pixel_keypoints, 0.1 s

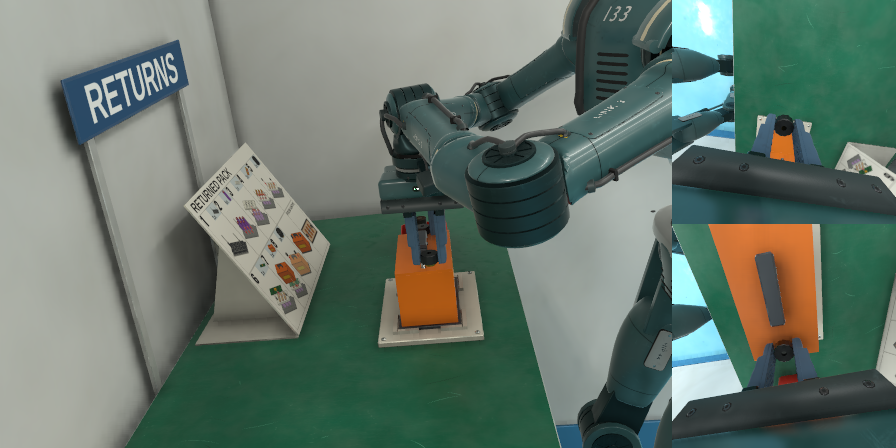R 158 8 1291, 15 93 34, -99 12 11, 25. L 132 43 1006, 15 93 34, -97 7 23, 25. Base. Camera 593, -15 -93 -34

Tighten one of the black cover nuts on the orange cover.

R578412499594504500576508499 L582423500579545499603542501 B500500500
